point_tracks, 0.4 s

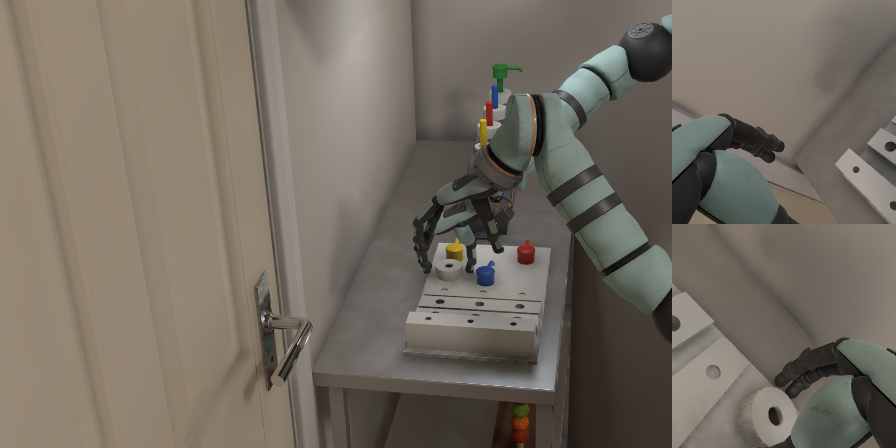R 180 67 1665, 8 90 44, -97 -4 25, 54, tips 13 6 104, 20 72 105, 5 73 105. L 165 26 1375, 7 90 43, 95 7 -31, 81, tips 13 10 103, 18 -89 104, 3 -89 105. Base. Camera 828, -7 -90 -44
0: (444.8, 197.1, 1.613)
1: (470.2, 266.0, 1.656)
2: (424.3, 263.9, 1.674)
3: (0.013, 0.006, 0.104)
4: (0.020, 0.072, 0.105)
5: (0.005, 0.073, 0.105)
10: (457.2, 158.8, 1.323)
11: (497.2, 245.5, 1.360)
12: (422.4, 239.7, 1.391)
13: (0.013, 0.010, 0.103)
14: (0.018, -0.089, 0.104)
15: (0.003, -0.089, 0.105)
base: (0.000, 0.000, 0.000)

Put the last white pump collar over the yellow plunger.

0: (445.2, 197.8, 1.613)
1: (465.7, 266.6, 1.658)
2: (429.2, 264.8, 1.673)
3: (0.013, 0.016, 0.104)
4: (0.020, 0.063, 0.105)
5: (0.005, 0.064, 0.105)
10: (457.5, 158.6, 1.323)
11: (497.4, 245.3, 1.360)
12: (422.6, 239.5, 1.391)
